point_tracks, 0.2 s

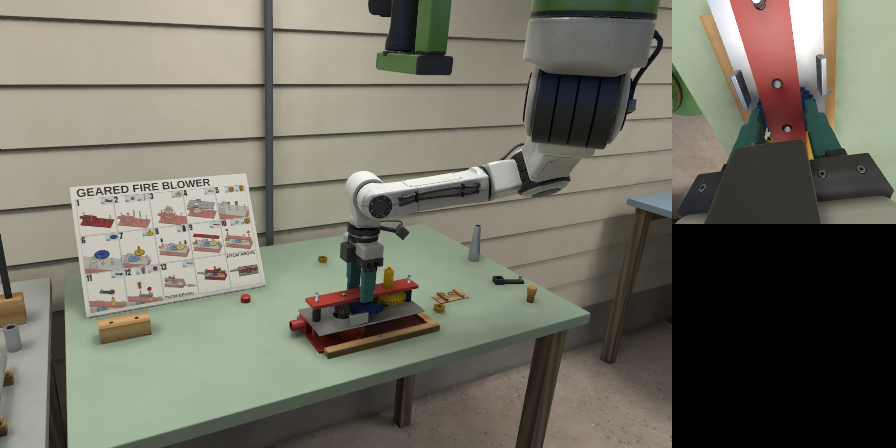R 52 145 1139, -4 94 34, -45 -32 83, 49. Base. Camera 609, 4 -94 -33
0: (362.1, 238.2, 1.098)
1: (366.9, 296.3, 1.110)
2: (351.5, 282.9, 1.167)
base: (0.000, 0.000, 0.000)

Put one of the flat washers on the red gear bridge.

0: (362.3, 234.3, 1.096)
1: (367.0, 292.6, 1.107)
2: (351.7, 279.4, 1.165)
